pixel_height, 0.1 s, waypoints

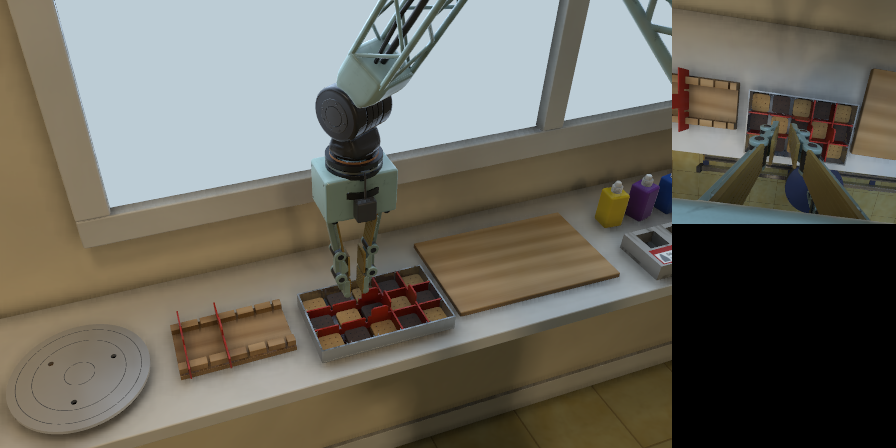R 22 775 873, 0 100 0, 95 0 32, 20. Camera 873, -1 60 80, 100 1 0

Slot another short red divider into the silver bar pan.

R336282097502500501500
